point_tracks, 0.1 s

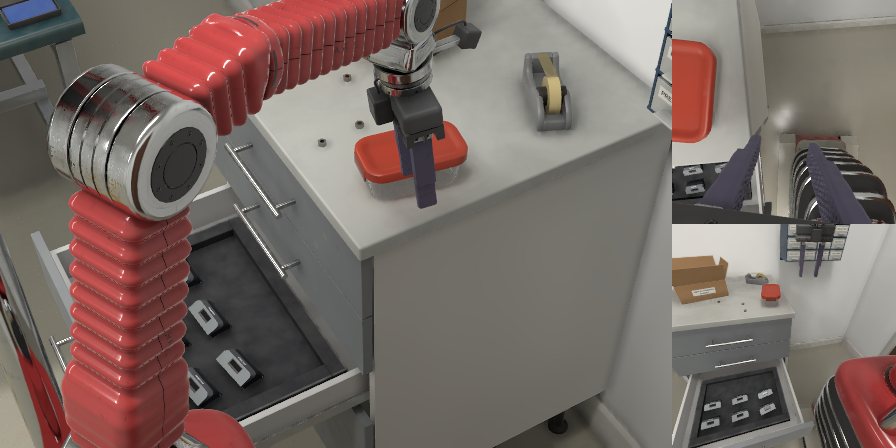R 105 -55 1352, 15 68 72, 26 67 -69, 53. Camera 1506, -3 -70 -71
0: (408.1, 108.8, 1.266)
1: (408.2, 162.1, 1.377)
2: (426.5, 199.0, 1.326)

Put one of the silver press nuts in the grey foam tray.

0: (387.8, 85.9, 1.308)
1: (396.5, 141.9, 1.414)
2: (407.9, 169.1, 1.374)
